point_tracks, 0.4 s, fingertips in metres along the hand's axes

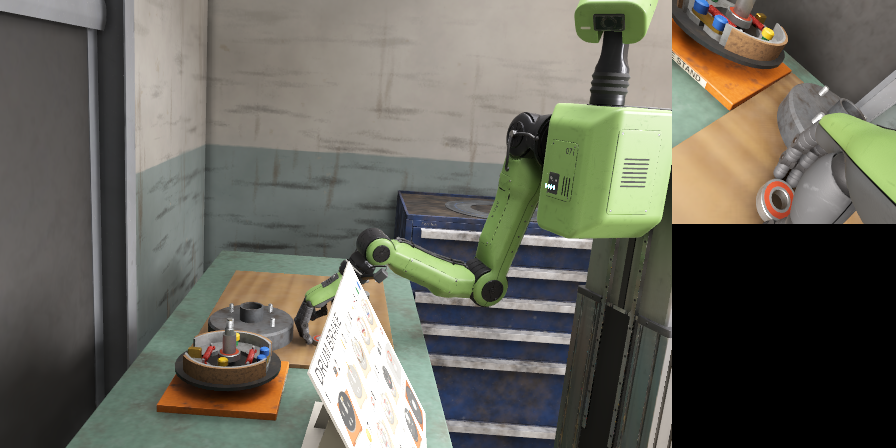R -31 238 1345, -6 97 23, -99 -3 -15, 41, tips 15 18 125, 24 74 126, 6 74 126, -10 43 56. Base. Camera 1380, 6 -97 -22
0: (323.8, 281.6, 1.318)
1: (334.6, 335.4, 1.350)
2: (306.1, 335.4, 1.341)
3 thumb: (0.015, 0.018, 0.125)
4 index: (0.024, 0.074, 0.126)
5 middle: (0.006, 0.074, 0.126)
6 ring: (-0.010, 0.043, 0.056)
base: (0.000, 0.000, 0.000)

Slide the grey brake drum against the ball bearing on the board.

0: (324.1, 276.1, 1.315)
1: (335.3, 330.1, 1.348)
2: (306.1, 330.1, 1.338)
5 middle: (0.006, 0.076, 0.126)
6 ring: (-0.010, 0.041, 0.063)
